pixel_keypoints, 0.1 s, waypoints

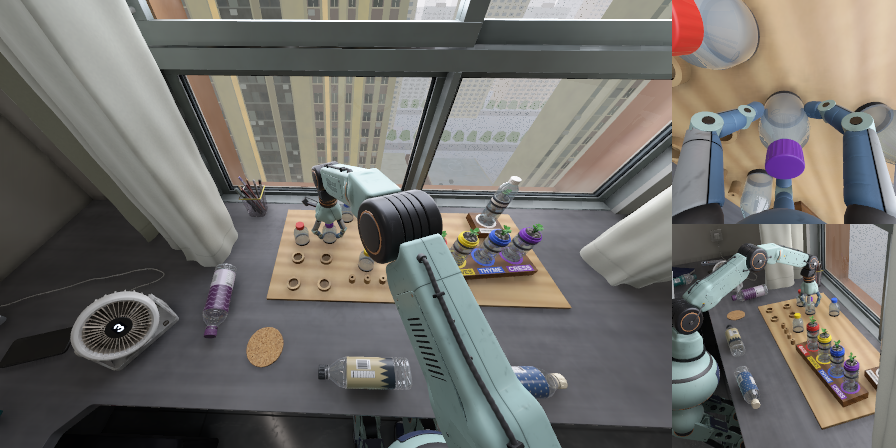R -25 29 835, 0 67 74, 83 -42 38, 52, tips 0 -34 146, 29 17 147, -30 17 146. Base. Camera 691, 0 -67 -74

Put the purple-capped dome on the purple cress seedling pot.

R494463459489504467502495461t500505499i494497498m505496498 B500501500
